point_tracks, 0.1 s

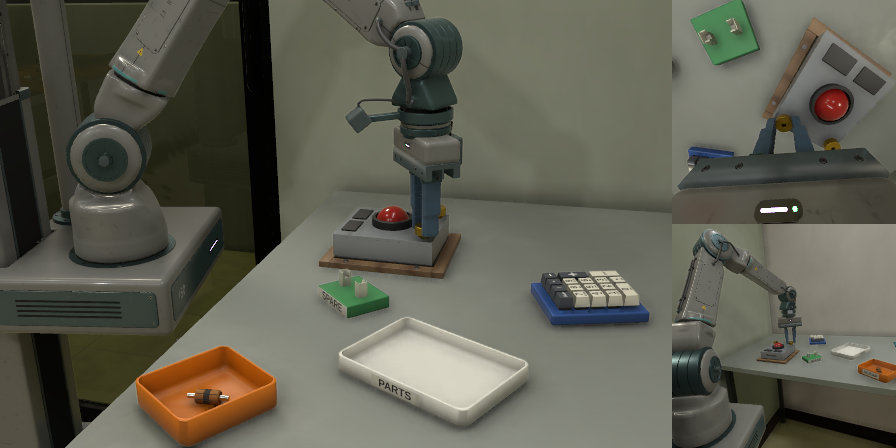R 117 -1 991, 4 94 33, -28 -31 91, 23. Camera 396, -3 -94 -33
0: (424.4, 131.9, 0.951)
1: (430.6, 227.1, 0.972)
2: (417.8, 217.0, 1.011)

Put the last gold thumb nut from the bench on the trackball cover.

0: (424.3, 135.7, 0.954)
1: (428.4, 229.7, 0.977)
2: (419.7, 221.4, 1.009)
